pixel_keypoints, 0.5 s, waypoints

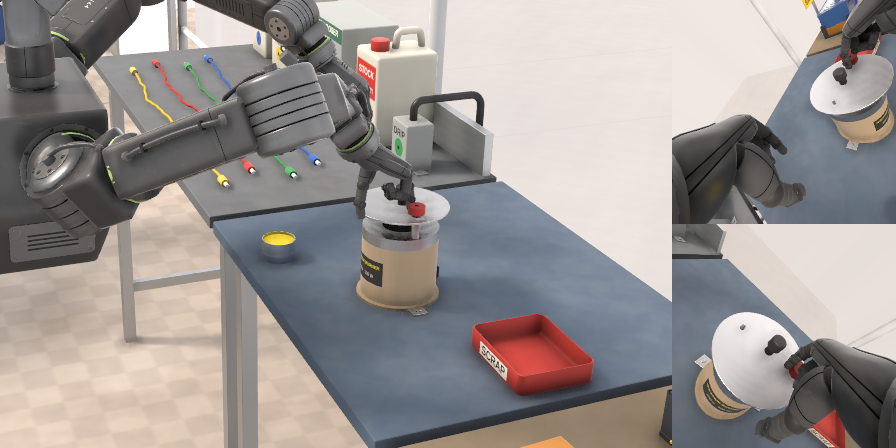R 74 -23 1680, -2 91 42, 92 -14 35, 46, tips 13 0 104, 14 82 105, 5 36 62, -8 34 55, -18 33 50. L 19 -158 1850, -3 91 41, -99 -8 11, 25, tips 12 -13 104, 13 -66 105, 5 -36 63, -8 -34 55, -18 -33 50. Base. Camera 836, 2 -91 -41

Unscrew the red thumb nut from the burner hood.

R561372485539490486577482485t501501500i499495501m500500499r500500500l501500499 L513251499498354499522357499t500500500i500500500m500500500r500500500l500500500 B500500500
